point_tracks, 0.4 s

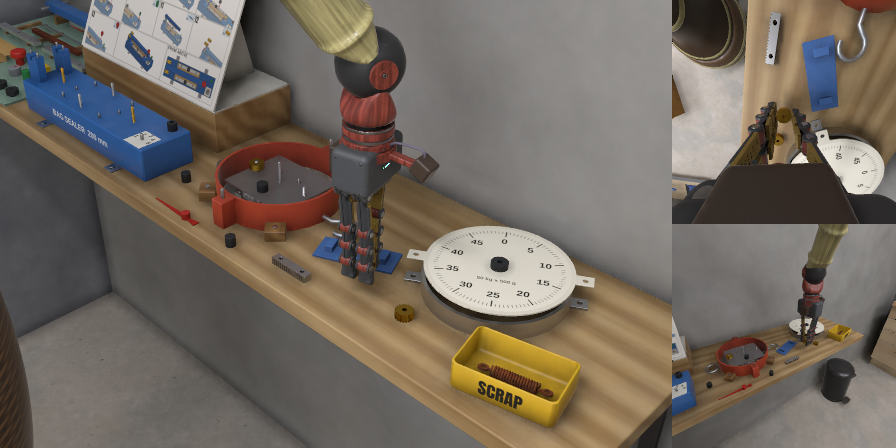R 38 47 1149, 0 84 55, 54 -46 71, 22. Camera 723, 0 -84 -55
0: (366.0, 180.3, 1.084)
1: (355.6, 267.0, 1.134)
2: (372.1, 251.3, 1.164)

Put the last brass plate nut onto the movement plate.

0: (344.3, 118.6, 1.110)
1: (341.0, 206.7, 1.159)
2: (345.2, 192.5, 1.190)
